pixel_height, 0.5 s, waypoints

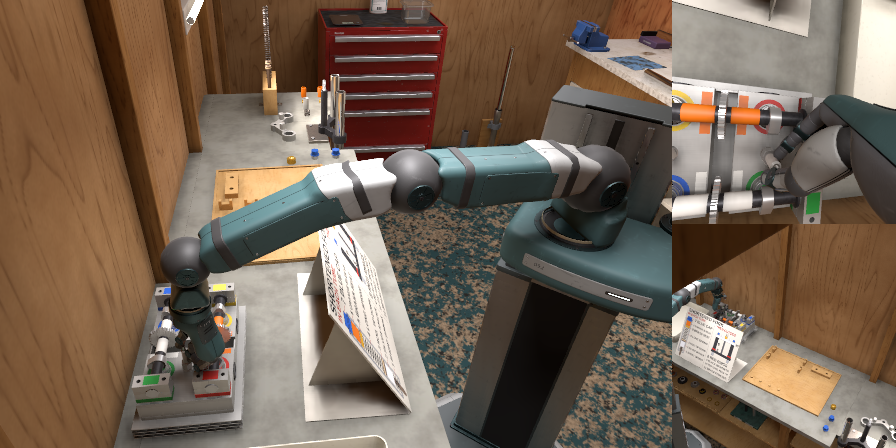R -254 713 598, -58 76 29, 63 65 -42, 7, tips 16 30 125, 16 61 126, 7 43 74. Base. Camera 846, 1 58 81, 100 -2 0

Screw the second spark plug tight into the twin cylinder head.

R186351130499506500493t500520494i503484493m500500495 B500500500
